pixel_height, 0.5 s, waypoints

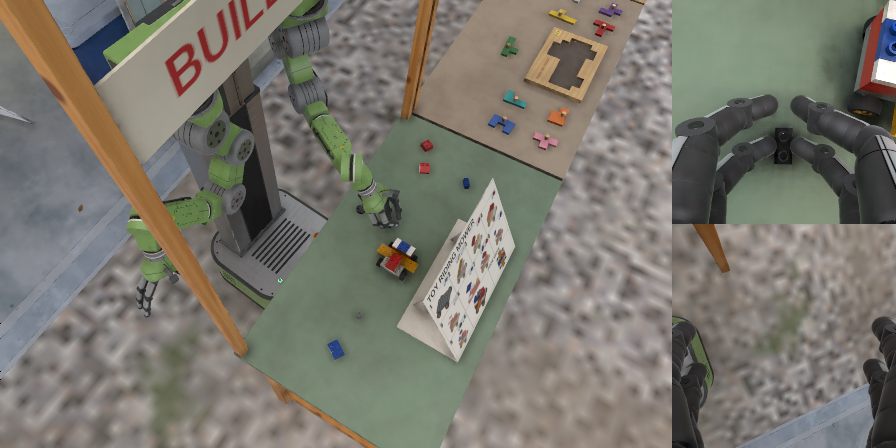R -448 1244 475, -1 94 -35, -73 -24 -63, 126, tips 18 -74 147, 18 74 147, -18 74 147, -18 -74 147. L 172 1347 760, 52 83 -20, -36 0 -93, 8, tips 18 12 147, 18 -13 147, -18 -13 146, -18 13 146. Base. Camera 1387, 0 87 48, 100 0 0

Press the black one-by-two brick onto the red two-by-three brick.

R168293144 L391219041500500500492t500492500i500508500m500508500r500492500 B500500500
